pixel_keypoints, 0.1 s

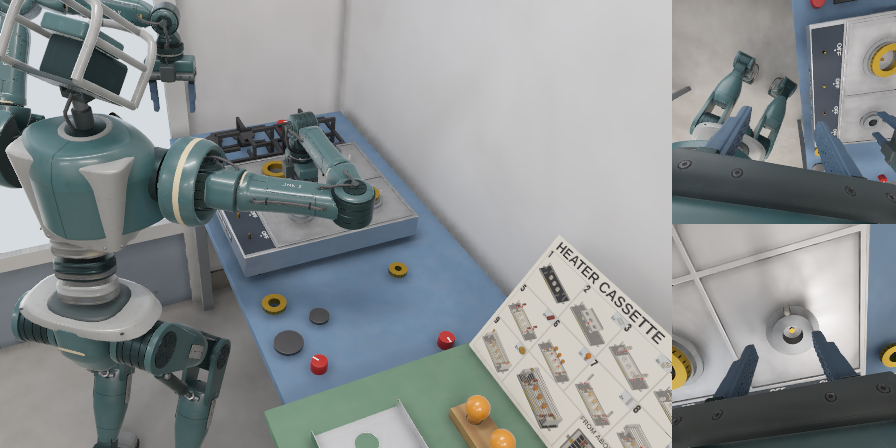R -92 -68 1565, -7 78 62, 39 59 -70, 65. L -389 -284 1473, -5 83 56, 100 1 7, 74. Base. Camera 1066, 6 -78 -62

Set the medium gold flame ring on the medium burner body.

R458376513449424509466448515 L341278510366349510326350505 B500500500
